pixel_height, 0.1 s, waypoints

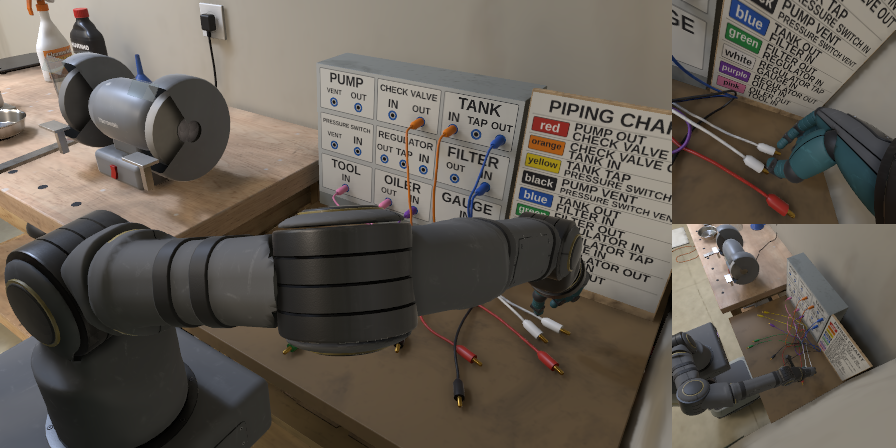R 294 485 587, -7 96 26, 89 -5 45, 8, tips 13 26 103, 13 55 104, 5 36 62. Base. Camera 550, 0 51 86, 100 1 0

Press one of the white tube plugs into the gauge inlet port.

R539320032500503500496t500501500i500499500m500500501 B500499500
